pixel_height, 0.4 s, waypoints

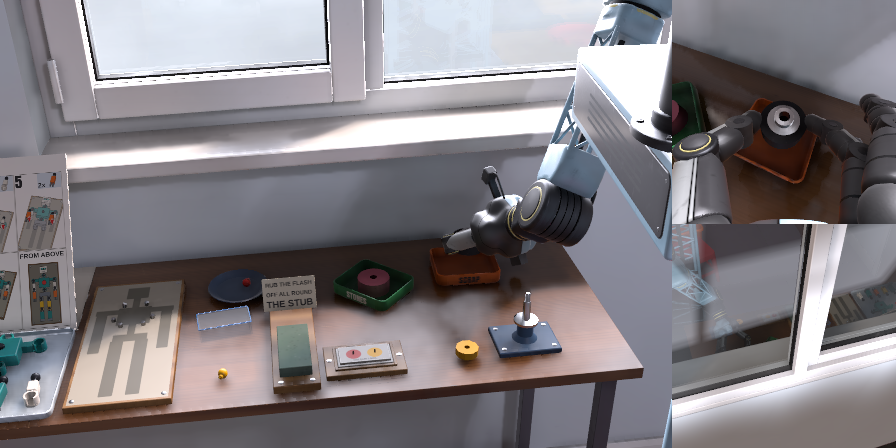R 211 751 1291, -32 57 76, 91 -4 41, 47, tips 0 -37 176, 30 95 176, 0 33 178, -30 94 176. Camera 824, -2 48 87, 100 4 0

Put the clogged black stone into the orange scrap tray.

R467250047500499500485t500504499i500506497m500495499r500506497
